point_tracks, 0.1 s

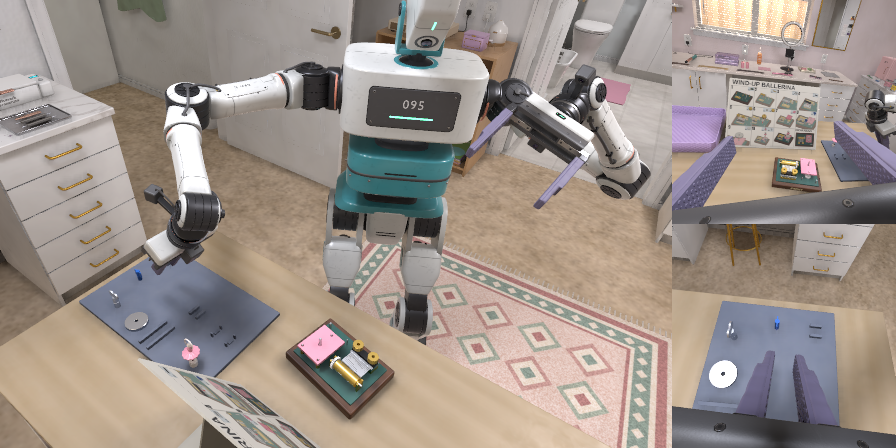R -361 84 914, -52 40 76, 60 -47 65, 25. L 286 -83 722, -69 62 -36, -72 -64 27, 128. Base. Camera 1562, 6 -78 -62
0: (177.5, 241.7, 0.823)
1: (154.7, 268.2, 0.899)
2: (172.8, 257.1, 0.928)
10: (543.5, 133.7, 0.766)
11: (470.6, 146.7, 0.742)
12: (543.7, 200.9, 0.702)
base: (0.000, 0.000, 0.000)

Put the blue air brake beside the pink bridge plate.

0: (161.9, 239.2, 0.840)
1: (137.4, 262.0, 0.915)
2: (155.4, 251.0, 0.945)
10: (543.5, 133.6, 0.766)
11: (470.6, 146.7, 0.742)
12: (543.7, 200.9, 0.702)
